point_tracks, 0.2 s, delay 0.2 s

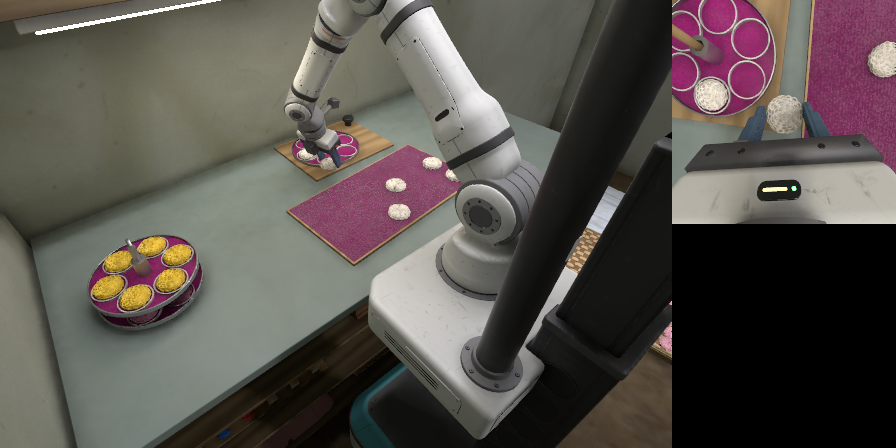R -18 -187 1108, 30 46 83, 76 41 -50, 52. Base. Camera 1469, -4 -74 -67
0: (314.4, 130.9, 1.008)
1: (319.7, 154.3, 1.126)
2: (338.4, 162.5, 1.090)
base: (0.000, 0.000, 0.000)

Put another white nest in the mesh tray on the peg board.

0: (316.1, 118.4, 1.068)
1: (317.0, 141.9, 1.186)
2: (336.9, 146.8, 1.160)
